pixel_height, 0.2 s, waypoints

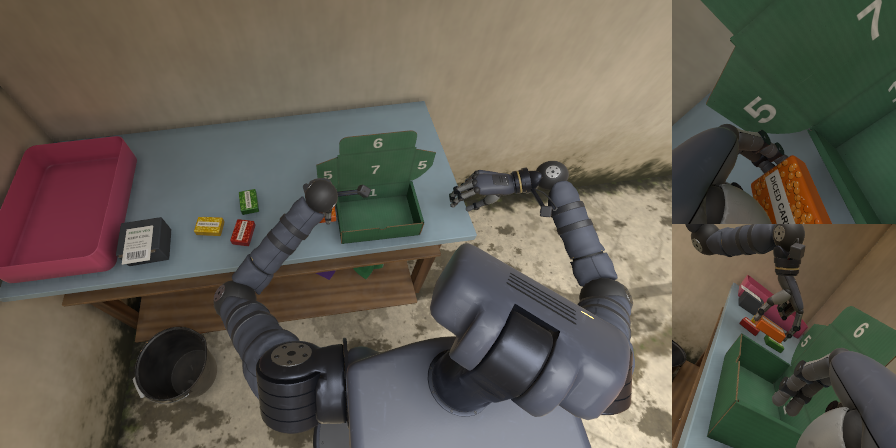R 332 834 570, -50 87 3, -87 -50 5, 41, tips 15 19 125, 23 75 126, 6 75 126, -9 40 66, -21 39 59. L -47 850 580, 0 100 0, 14 0 -99, 75, tips 15 -1 124, 24 -91 125, 6 -92 125, -10 -42 56, -22 -42 51. Base. Camera 972, -2 85 52, 100 2 0

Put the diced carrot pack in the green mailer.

R461204139t500500500i500499500l500500500 L344203123500501500485t500483500i499508501m500507499r500500500l501501501 B500500500
